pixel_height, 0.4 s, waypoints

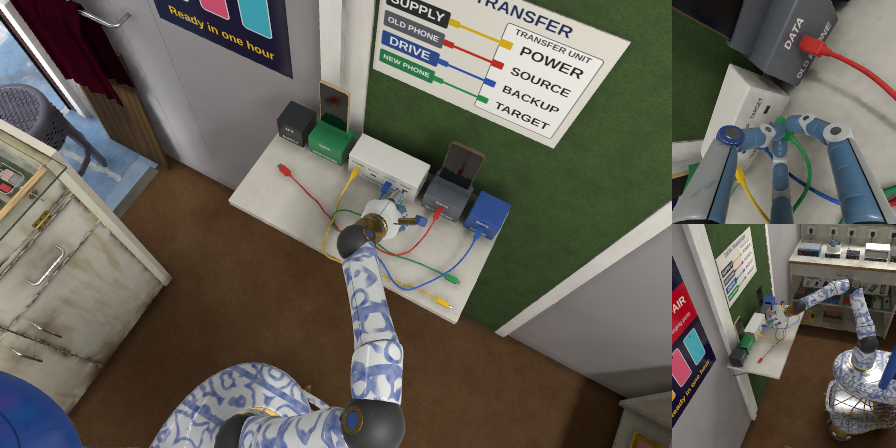R 147 1048 521, 41 65 65, -33 76 -56, 7, tips 0 -7 141, 14 2 144, -14 2 144. Base. Camera 1089, 1 91 41, 100 -1 0

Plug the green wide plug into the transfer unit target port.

R397201042498499501493t500500500i487498494m514499494 B500500500
